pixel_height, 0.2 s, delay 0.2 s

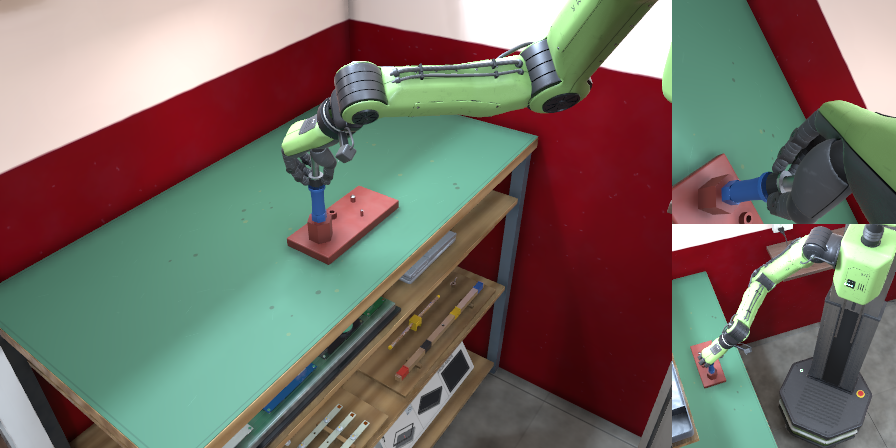R -63 534 887, 12 93 34, -94 -1 34, 18, tips 14 29 124, 22 62 125, 4 62 125, -13 57 122. Base. Camera 680, -3 58 81, 100 5 0

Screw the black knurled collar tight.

R315174148471582524485t503513497i499492498m501495498 B500500500
